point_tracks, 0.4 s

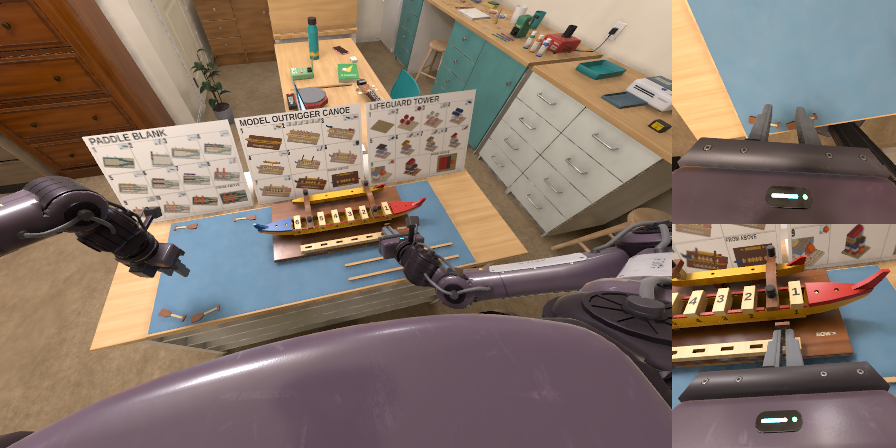R 160 21 693, -16 -37 92, 98 -16 10, 5. L -414 123 583, 0 54 84, 100 6 -4, 32. Base. Camera 684, 0 -54 -84
0: (403.7, 248.0, 0.583)
1: (383.0, 230.4, 0.692)
2: (390.6, 229.1, 0.694)
10: (142.7, 249.9, 0.482)
11: (185.5, 271.0, 0.582)
12: (166.2, 269.7, 0.584)
base: (0.000, 0.000, 0.000)

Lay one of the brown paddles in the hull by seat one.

0: (403.5, 248.6, 0.585)
1: (378.9, 231.6, 0.692)
2: (394.2, 229.0, 0.697)
10: (142.4, 249.9, 0.482)
11: (184.7, 270.9, 0.582)
12: (166.6, 269.7, 0.584)
